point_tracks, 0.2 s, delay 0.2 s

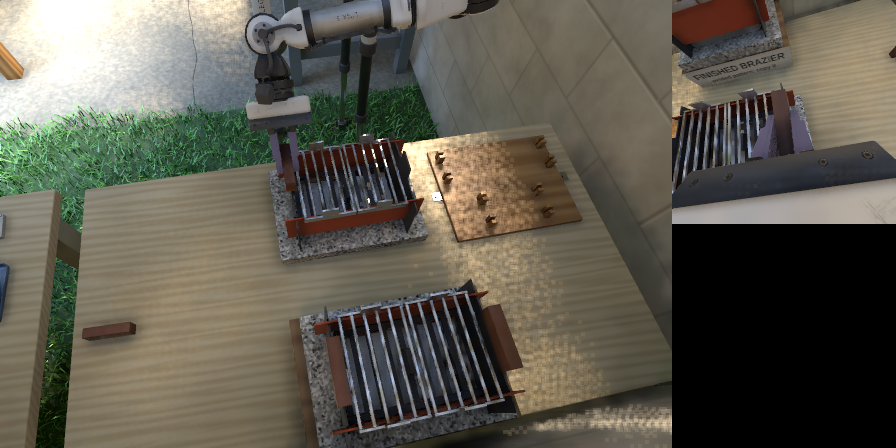R -92 -111 753, 11 93 34, -98 16 -11, 19. Base. Camera 824, 3 -43 -90
0: (276.1, 98.6, 0.713)
1: (296.7, 163.1, 0.755)
2: (276.1, 166.0, 0.751)
base: (0.000, 0.000, 0.000)

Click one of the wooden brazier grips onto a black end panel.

0: (277.1, 103.7, 0.714)
1: (292.7, 168.4, 0.757)
2: (282.1, 169.9, 0.754)
